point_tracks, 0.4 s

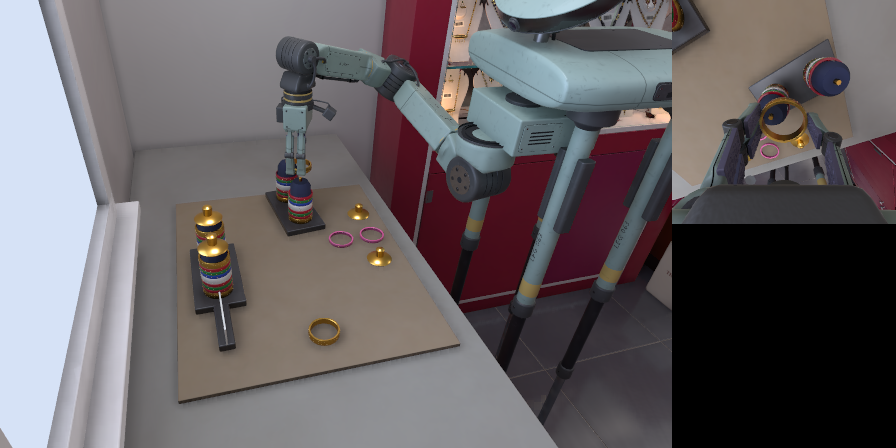R -89 -149 1131, -3 83 56, 13 -55 82, 58. Base. Camera 691, 4 -82 -56
0: (297.2, 112.0, 1.064)
1: (294.5, 167.8, 1.099)
2: (300.8, 153.3, 1.163)
base: (0.000, 0.000, 0.000)

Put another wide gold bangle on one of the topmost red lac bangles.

0: (285.4, 102.5, 1.124)
1: (283.2, 154.8, 1.163)
2: (289.1, 143.2, 1.220)
